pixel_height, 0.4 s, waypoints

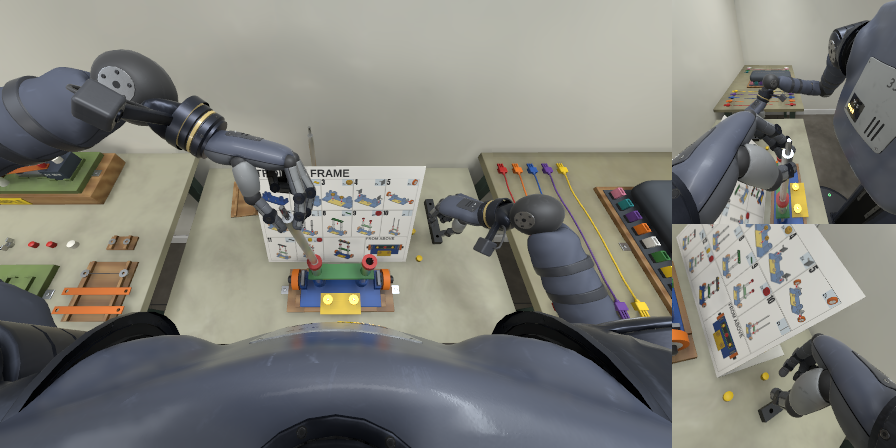R 270 548 268, 0 100 0, -64 0 77, 9, tips 15 30 124, 15 64 125, 6 44 75, -10 40 66, -21 39 60. L -65 288 152, 27 77 -58, -95 14 -27, 9, tips 15 -33 124, 24 -56 125, 6 -58 125, -10 -43 56, -22 -41 51. Base. Head 0 63. Camera 691, 0 89 45, 100 0 0

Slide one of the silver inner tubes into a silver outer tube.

R437227143500500500499t500501500i500501500m500500500r500500500l500500500 L296219400498500505491t501490497i498505498m500507497r500501500l500500500 B500500500
